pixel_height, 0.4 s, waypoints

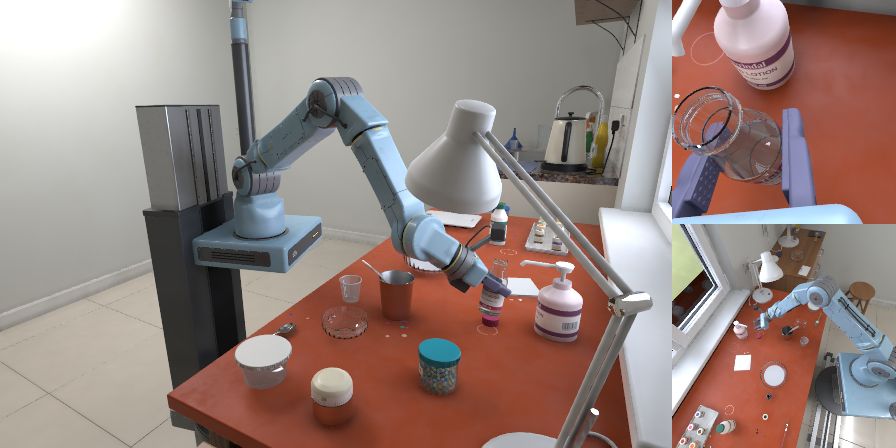R 309 341 695, 83 54 -10, -10 -3 -99, 42. Base. Camera 446, -1 28 96, 100 2 0

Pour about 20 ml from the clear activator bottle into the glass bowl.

R463264120496484518494 B500500500
